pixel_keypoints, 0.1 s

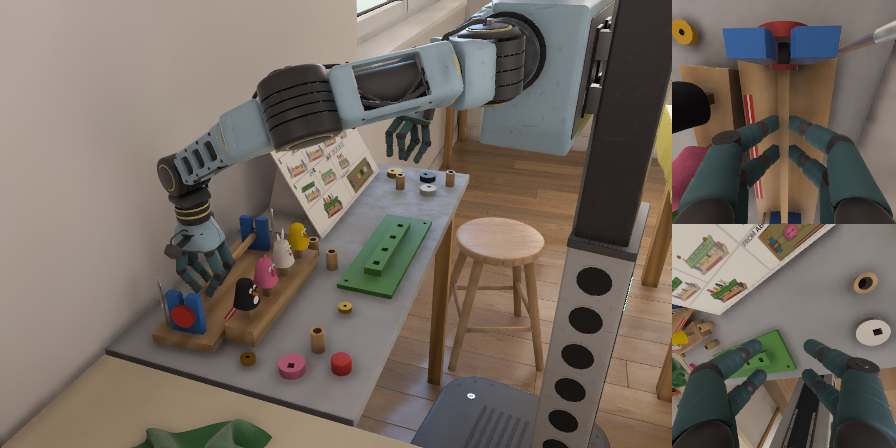R 165 -168 1353, -23 96 14, 71 7 70, 42, tips 19 -30 131, 19 28 131, -19 28 131, -19 -28 130. L -231 109 1018, 8 89 46, -95 -7 30, 3, tips 18 10 131, 19 -10 131, -19 -10 131, -19 10 131. Base. Camera 631, -3 -88 -47

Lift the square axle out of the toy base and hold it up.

R593336514563396506588413488t500496501i500506501m500506501r500494501 L361499500369586499378587500t500467475i500546456m500546455r500455457 B500500500
